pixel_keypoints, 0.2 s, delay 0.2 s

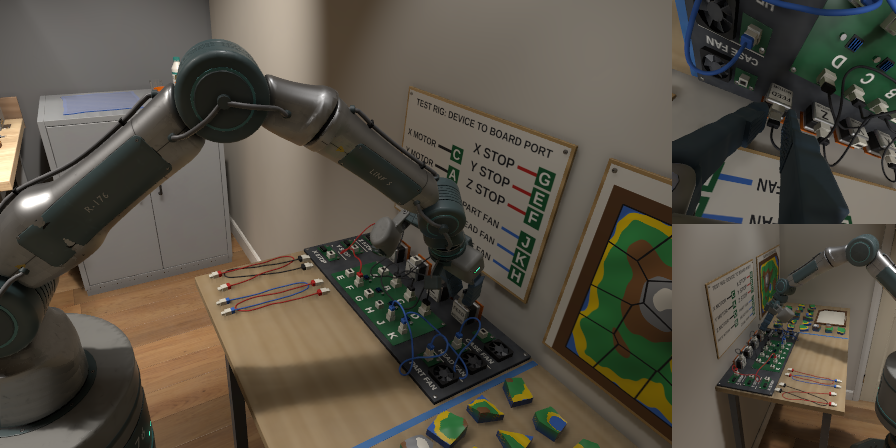R 244 131 891, 31 63 71, -62 -43 66, 21. Base. Camera 628, 5 -87 -49

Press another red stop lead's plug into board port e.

R602502473627571461607566460 B500500500
